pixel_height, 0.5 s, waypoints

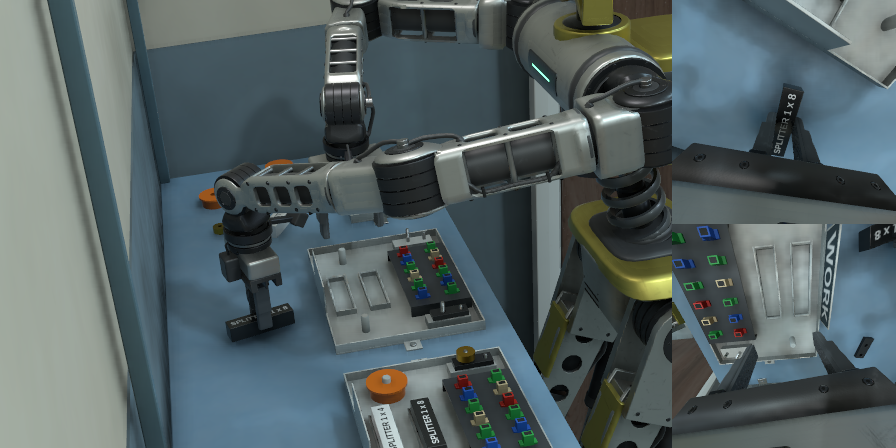R -53 803 1559, -3 100 8, -96 0 -29, 78. L -196 867 1412, 0 100 0, 40 0 -92, 23. Base. Camera 897, -4 46 89, 100 10 0

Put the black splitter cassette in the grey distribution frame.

R293196094511483504500 L275260111500476500494 B500500500
